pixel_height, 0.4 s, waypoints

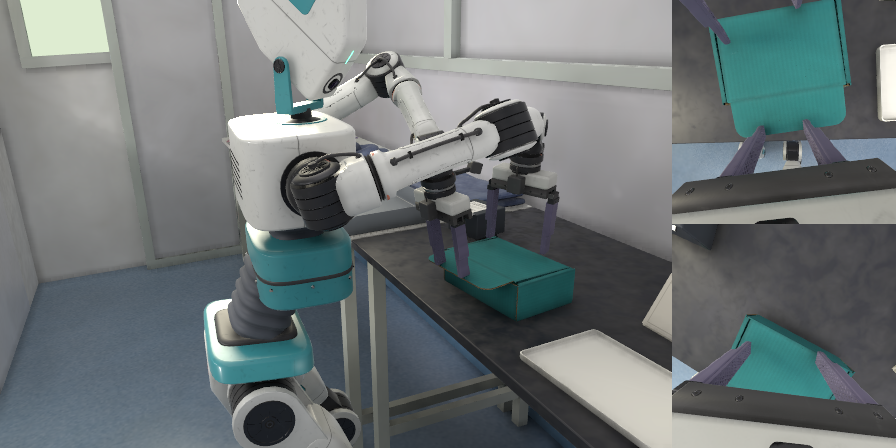R 385 469 1198, -4 100 6, 72 7 -69, 120. L 219 481 1104, 16 98 7, 44 -1 -90, 70. Base. Camera 575, -2 32 95, 100 5 0

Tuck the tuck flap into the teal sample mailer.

R518244087510500505501 L451284045492500517500 B500500500
